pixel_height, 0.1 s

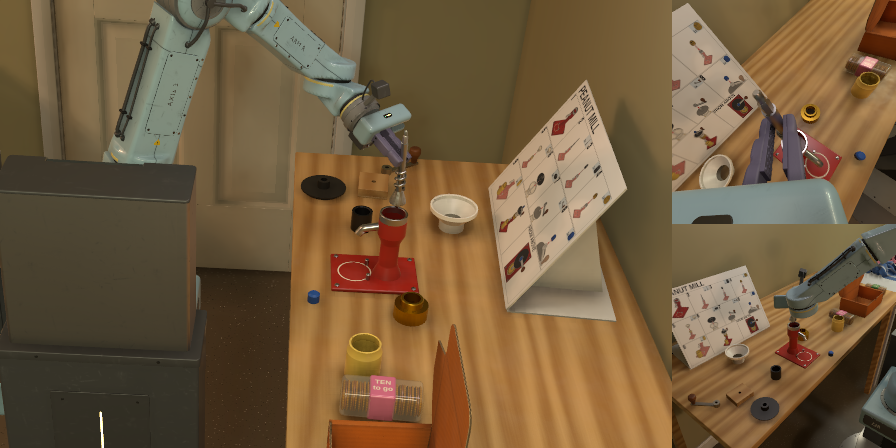R 165 824 1522, 63 44 -64, -71 -1 -70, 10. Camera 1064, 4 53 84, 100 -7 0

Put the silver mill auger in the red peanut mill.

R395164226500500500490
